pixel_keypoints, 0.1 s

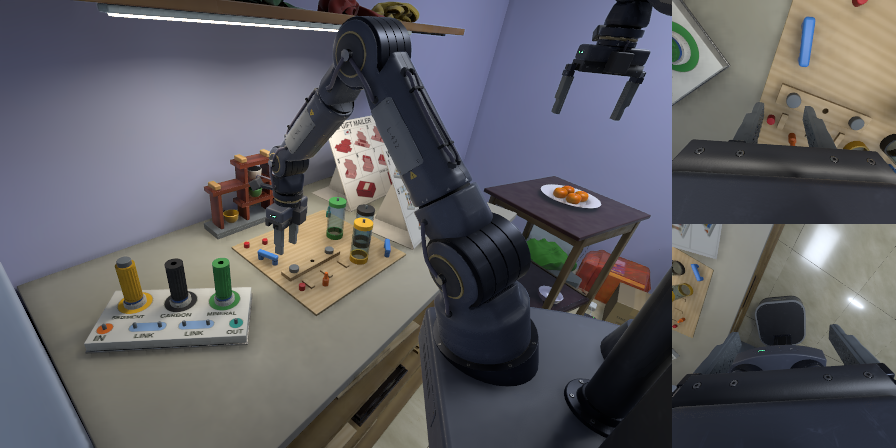R 529 -239 729, -8 86 50, 99 14 -7, 110. L -126 51 872, -10 86 51, 46 -41 79, 48. Base. Camera 603, 8 -86 -50

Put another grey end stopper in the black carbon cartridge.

R776235500716325500780335500 L458481530463532526449552528 B500500500
